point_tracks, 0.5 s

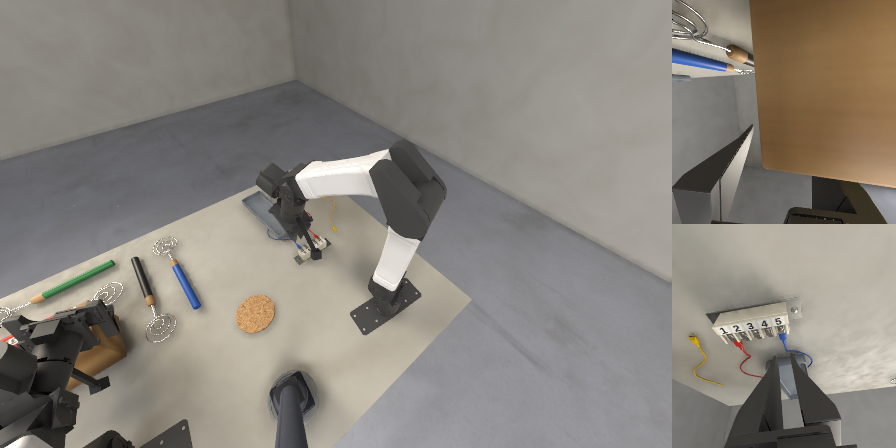R -114 41 729, -24 37 90, -76 50 -41, 17. L -528 194 525, -42 -54 73, -90 14 -42, 75. Camera 642, 0 -65 -76
0: (301.3, 221.7, 0.621)
1: (301.6, 233.8, 0.736)
2: (291.3, 240.3, 0.721)
10: (65.8, 369.1, 0.438)
11: (56.3, 320.9, 0.505)
12: (115.3, 308.0, 0.545)

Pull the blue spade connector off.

0: (300.8, 227.8, 0.643)
1: (300.9, 238.3, 0.758)
2: (290.7, 244.5, 0.743)
